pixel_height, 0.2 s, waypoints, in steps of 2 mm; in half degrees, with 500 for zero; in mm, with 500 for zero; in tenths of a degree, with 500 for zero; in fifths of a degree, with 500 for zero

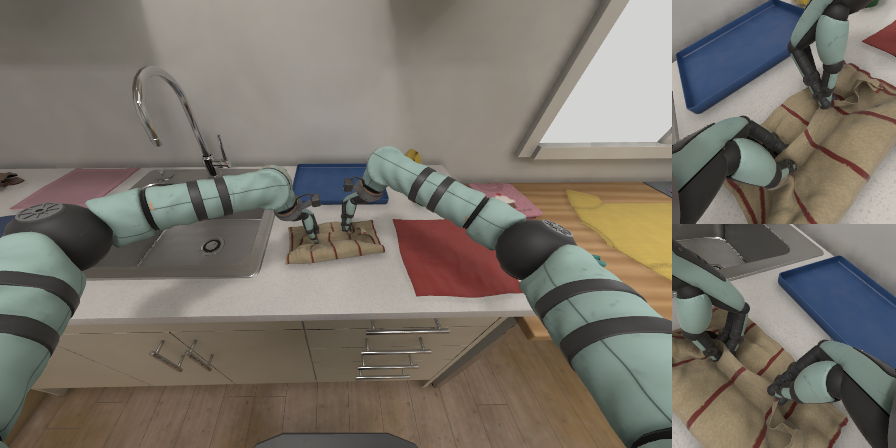R 27 420 433, -18 87 -45, -35 37 86, 0, tips 12 43 103, 18 39 104, 3 39 106. L -54 435 399, 32 87 -37, -7 -37 -93, 0, tips 14 -42 101, 19 -47 106, 4 -33 102. Base. Head 0 35. Camera 1362, 0 68 73, 100 0 0

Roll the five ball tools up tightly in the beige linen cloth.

R345227471t505529483i497480489m502488492 L314238465t499505501i498503498m499489502 B500500500
